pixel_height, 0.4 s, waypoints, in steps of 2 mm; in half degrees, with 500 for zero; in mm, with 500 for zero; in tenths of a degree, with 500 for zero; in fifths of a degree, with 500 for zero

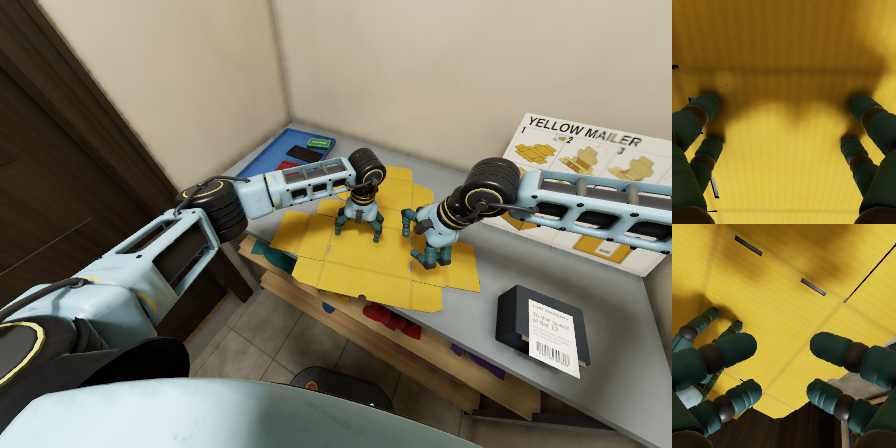R 179 438 284, -20 96 17, 25 22 -94, 30, tips 19 -23 109, 19 23 109, -19 23 109, -19 -23 109. L 64 523 388, 0 100 0, 97 0 -23, 91, tips 19 54 131, 19 -53 131, -19 -57 131, -19 54 131. Base. Head 14 52. Camera 1359, 0 79 62, 100 0 0

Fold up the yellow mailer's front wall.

R370283439508555485501t500500500i500500500m500500500r500500500 L357231414499500500499t500500500i500500501m500503501r500499500
